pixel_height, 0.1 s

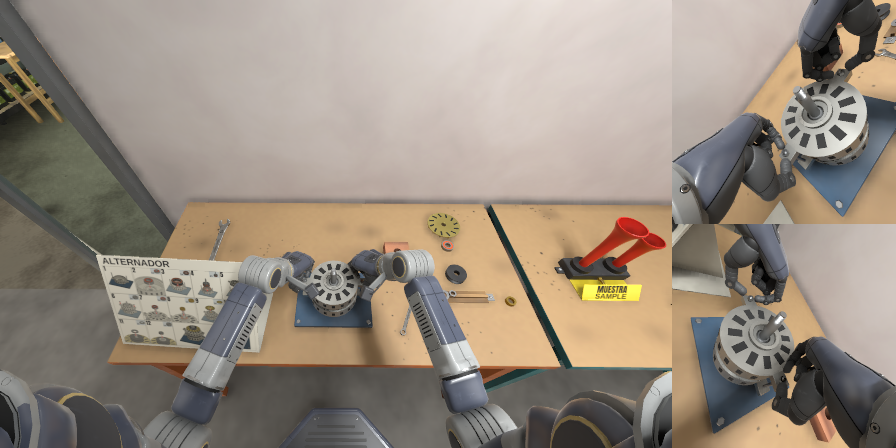R 75 691 367, 1 100 -1, -64 1 76, 7, tips 17 31 106, 18 63 108, 6 44 66, -10 42 58, -22 41 52. L -92 691 367, -1 100 -1, -43 -1 -90, 7, tips 17 -31 106, 18 -62 108, 7 -45 63, -10 -43 56, -22 -42 51. Base. Head 0 50. Camera 811, 0 77 64, 100 0 0

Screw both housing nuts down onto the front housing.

R361280120500453501499t500501500i500500500m500500506r500498506l501499503 L303280119500453500501t500500501i500500500m500500503r500501500l500500502 B500500500
